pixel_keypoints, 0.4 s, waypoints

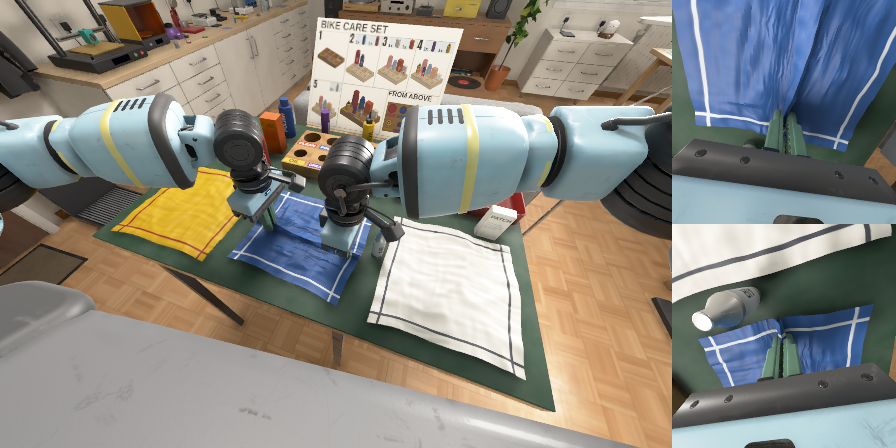R 18 55 469, 1 62 79, -38 73 -57, 2. L -151 -1 513, 0 62 78, -40 72 -57, 5. Base. Head 12 52. Camera 417, 0 -62 -79

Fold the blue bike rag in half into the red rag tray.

R509473470510528472507536479 L417429471429496481435487474
